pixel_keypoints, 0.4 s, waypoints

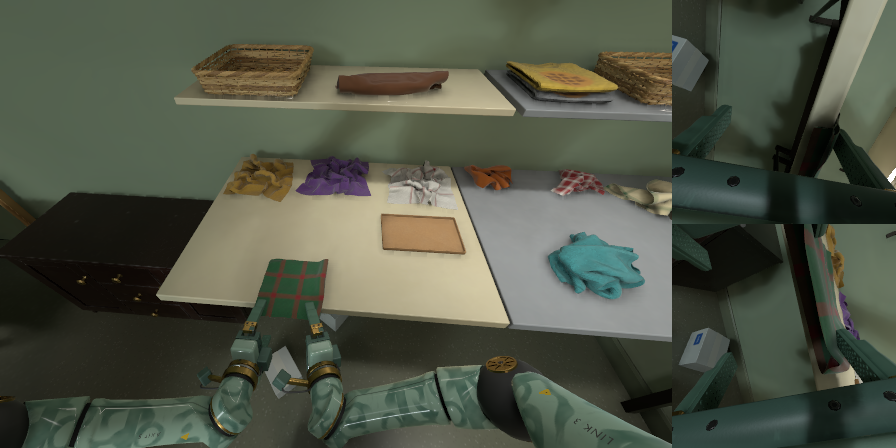R -63 249 641, -28 -43 86, 4 -90 -44, 110. L -178 243 647, 8 -45 89, 2 -89 -45, 110. Base. Head 6 46. Camera 1409, 0 -70 -72

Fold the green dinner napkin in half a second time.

R485716485474675484473620492 L408713487424617494429670486 B500500500
